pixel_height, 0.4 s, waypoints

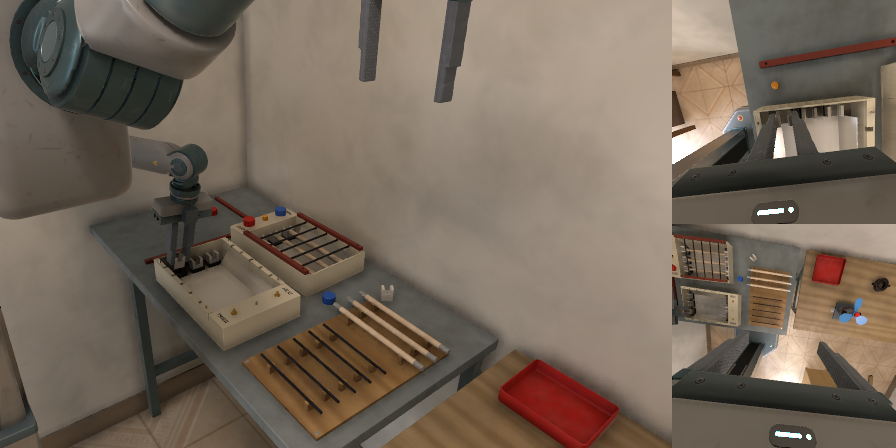R 98 141 712, 0 100 0, 65 0 -76, 128. L -356 674 1110, -17 98 4, 74 11 66, 27. Base. Camera 725, 2 45 89, 100 -5 0

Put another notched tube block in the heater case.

R403081584 L178259043500500500473 B500500500
